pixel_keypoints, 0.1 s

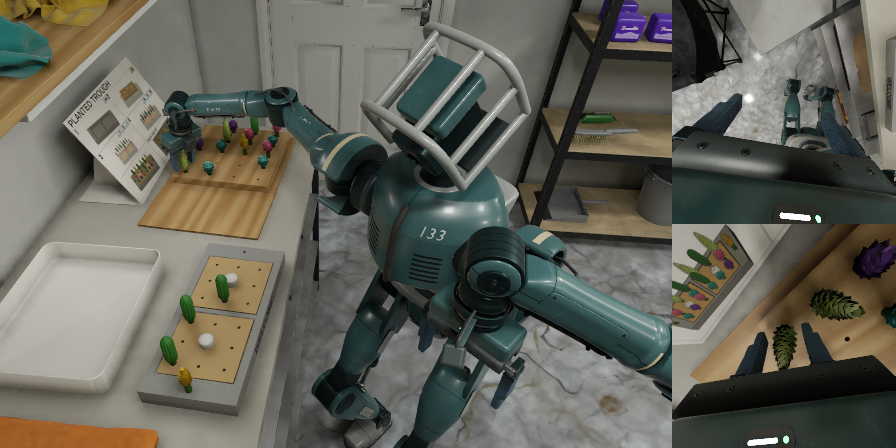R -461 -185 1553, -15 67 73, 62 -51 59, 48. L 170 198 701, -2 75 66, -70 -48 53, 110. Base. Camera 960, 2 -75 -66

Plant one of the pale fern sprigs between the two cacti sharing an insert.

R345359500344410507352404492 L640630500 B500500500
